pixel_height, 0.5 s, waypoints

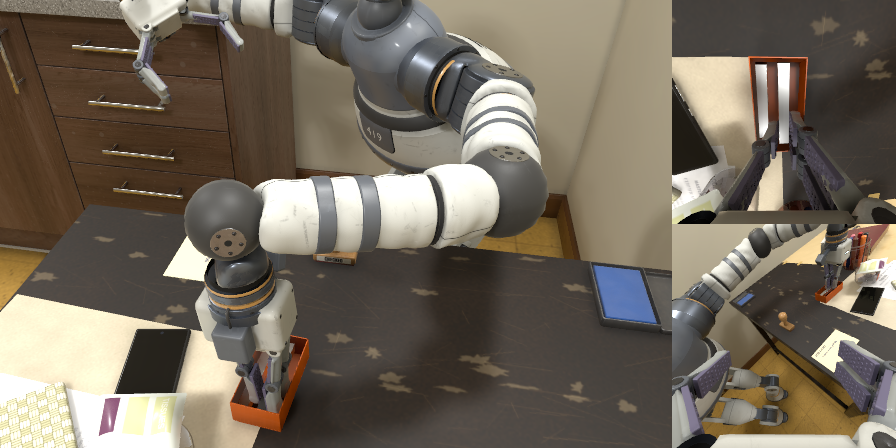R -190 362 804, 63 54 -56, -77 32 -56, 120. L -75 540 386, 8 100 -2, 96 -8 -25, 12. Camera 576, 0 63 78, 100 0 0

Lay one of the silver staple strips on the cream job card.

R204071214 L252334105480502521497
